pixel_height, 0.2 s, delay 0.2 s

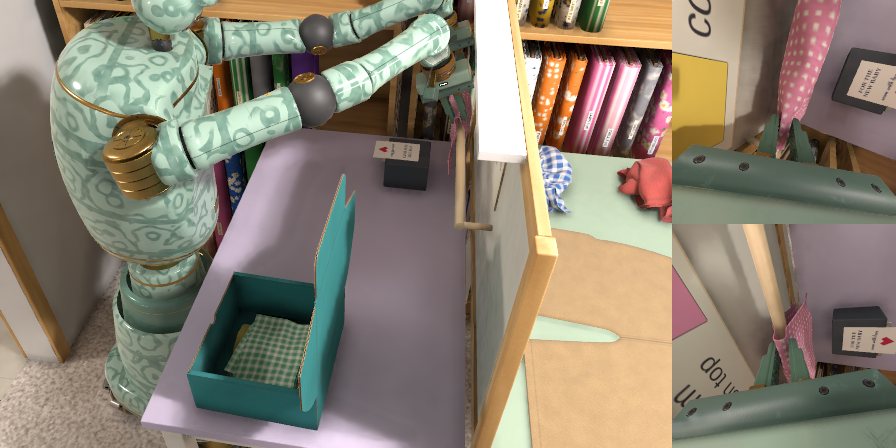R 268 685 1131, 43 90 8, -90 41 14, 14. L 302 691 1325, 39 91 -13, -90 41 15, 16. Base. Camera 944, 0 66 75, 100 0 0

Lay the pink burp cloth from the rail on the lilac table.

R457114262500500500498 L458074256500500500495 B500500500
